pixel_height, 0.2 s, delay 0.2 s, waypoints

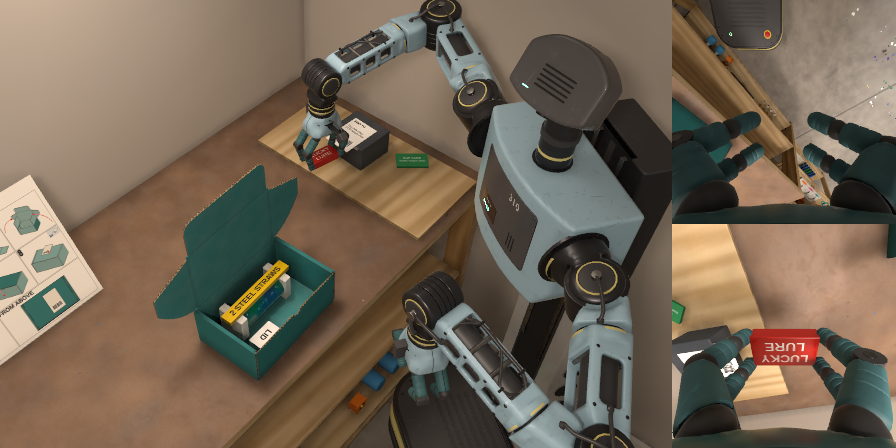R -13 1139 1248, 0 100 3, -81 2 -58, 64, tips 19 -39 131, 19 41 131, -19 41 132, -19 -40 131. L 155 1056 606, 0 100 0, 25 0 -97, 41, tips 19 29 113, 19 -29 113, -19 -28 113, -19 28 112. Base. Camera 1311, 1 74 67, 100 -2 0

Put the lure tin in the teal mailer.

R338189172496492498485t500518498i500472495m500474496r500526496 L417378255501500500500t500500500i500500500m500500500r500500500 B500499501
